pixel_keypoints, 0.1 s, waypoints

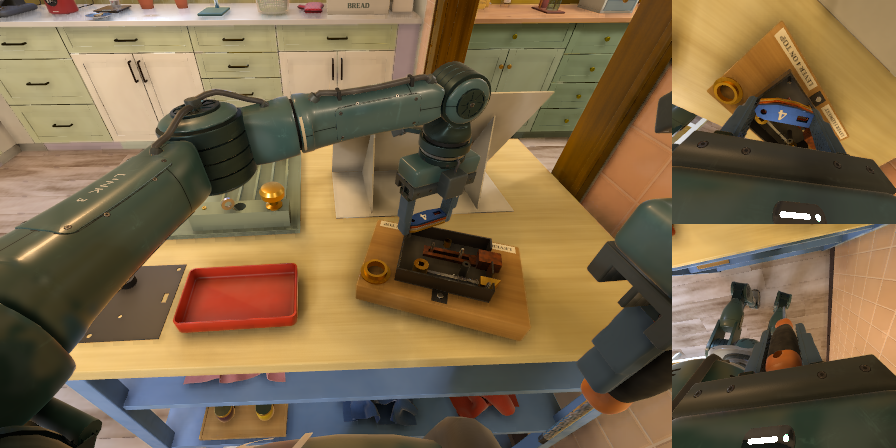R 189 90 205, 0 75 66, 100 -7 7, 33. L 149 -8 541, 0 74 67, 92 -27 29, 71. Base. Head 19 42. Camera 471, 0 -74 -67

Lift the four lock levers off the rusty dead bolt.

R911493497780710504809704493 L583391520578473518562495516 B500500500 E499500
